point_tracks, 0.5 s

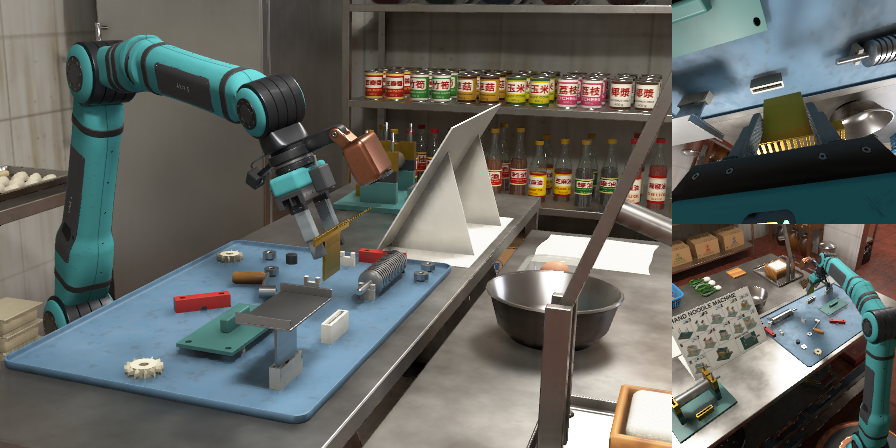R -13 30 1343, 38 92 7, 38 -23 90, 60. Base. Camera 495, 0 -97 -25
0: (295.8, 169.1, 1.334)
1: (315.4, 249.9, 1.307)
2: (336.2, 236.8, 1.378)
base: (0.000, 0.000, 0.000)

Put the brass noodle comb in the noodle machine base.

0: (287.2, 141.7, 1.486)
1: (306.2, 212.9, 1.464)
2: (322.7, 204.1, 1.526)
